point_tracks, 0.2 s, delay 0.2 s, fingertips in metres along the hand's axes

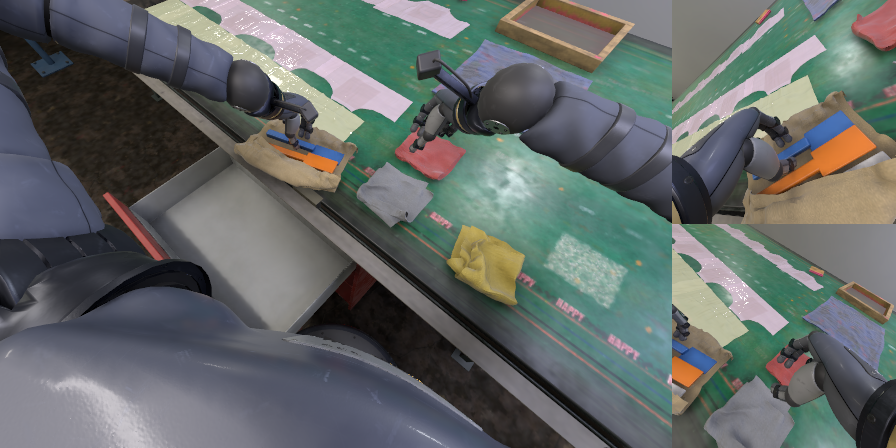R 156 -167 526, -33 35 88, 30 -84 45, 32, tips 15 24 125, 24 71 125, 7 70 125, -10 40 66, -21 39 60. L -83 -201 640, 0 47 89, -43 80 -42, 23, tips 15 -27 125, 24 -64 125, 6 -64 126, -10 -43 56, -22 -42 51. Base. Head 22 62. Camera 1348, 0 -47 -88
0: (462.3, 87.3, 0.420)
1: (413.9, 146.0, 0.514)
2: (418.5, 127.0, 0.537)
3 thumb: (0.015, 0.024, 0.125)
4 index: (0.024, 0.071, 0.125)
5 middle: (0.007, 0.070, 0.125)
6 ring: (-0.010, 0.040, 0.066)
7 little: (-0.021, 0.039, 0.060)
10: (292.5, 91.5, 0.534)
11: (295.1, 143.4, 0.631)
12: (303.9, 131.2, 0.649)
13 thumb: (0.015, -0.027, 0.125)
14 index: (0.024, -0.064, 0.125)
15 middle: (0.006, -0.064, 0.126)
16 ring: (-0.010, -0.043, 0.056)
17 little: (-0.022, -0.042, 0.051)
base: (0.000, 0.000, 0.000)
head: (0.386, 1.083)

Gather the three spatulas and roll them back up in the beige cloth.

0: (448.0, 83.5, 0.426)
1: (403.3, 142.2, 0.521)
2: (408.7, 123.7, 0.544)
3 thumb: (0.015, 0.023, 0.125)
5 middle: (0.006, 0.070, 0.125)
6 ring: (-0.010, 0.041, 0.066)
10: (285.8, 73.7, 0.514)
11: (289.9, 130.2, 0.611)
12: (299.8, 118.3, 0.629)
14 index: (0.024, -0.065, 0.125)
15 middle: (0.006, -0.065, 0.125)
16 ring: (-0.010, -0.040, 0.061)
17 little: (-0.021, -0.040, 0.056)
